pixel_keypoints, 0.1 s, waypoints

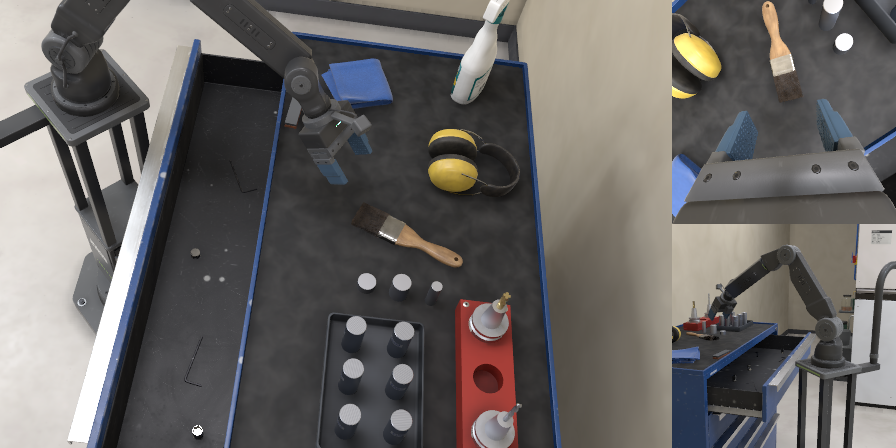R 24 -111 1312, 45 73 52, -54 68 -49, 74. Camera 2084, 10 -53 -84

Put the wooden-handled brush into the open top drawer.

R502374516545421515522474515
